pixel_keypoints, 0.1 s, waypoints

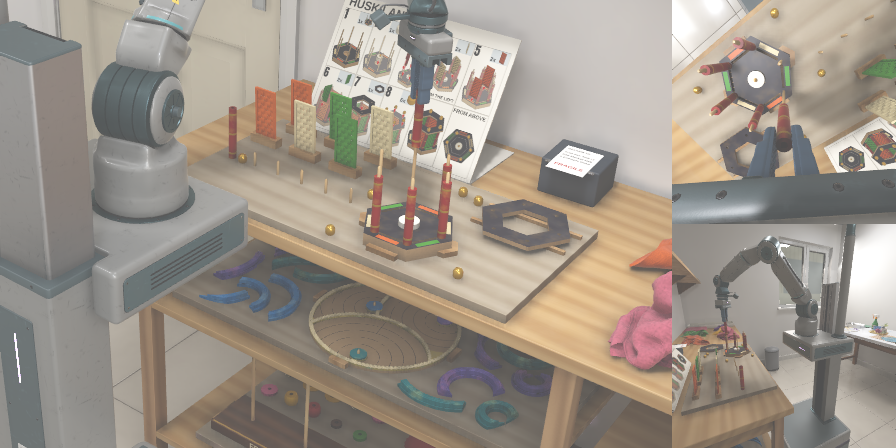R 147 -226 1949, -4 87 50, -41 -47 78, 15. Base. Camera 1027, 5 -87 -50

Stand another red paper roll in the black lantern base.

R588216502586317503578308501 B500500500
